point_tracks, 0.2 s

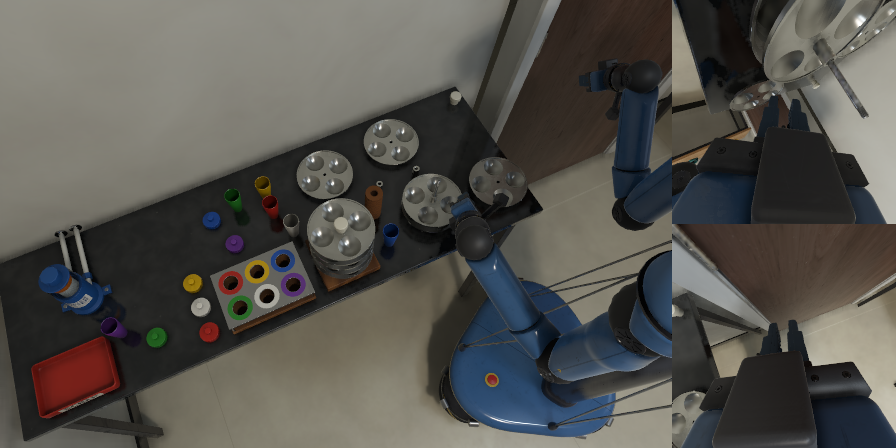R 682 -391 1352, -7 -25 97, 98 -21 1, 14. L 330 -56 1261, 16 -43 89, -59 -76 -26, 18. Base. Camera 1234, -3 -43 -90
0: (613.5, 77.2, 1.236)
1: (580.4, 80.0, 1.351)
2: (592.8, 77.4, 1.352)
10: (469.3, 221.0, 1.154)
11: (461.4, 195.0, 1.256)
12: (469.2, 206.6, 1.266)
base: (0.000, 0.000, 0.000)

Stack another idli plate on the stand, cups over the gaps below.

0: (613.5, 77.2, 1.236)
1: (580.4, 80.0, 1.351)
2: (592.7, 77.4, 1.352)
10: (473.3, 221.8, 1.162)
11: (468.0, 194.5, 1.261)
12: (473.5, 206.9, 1.273)
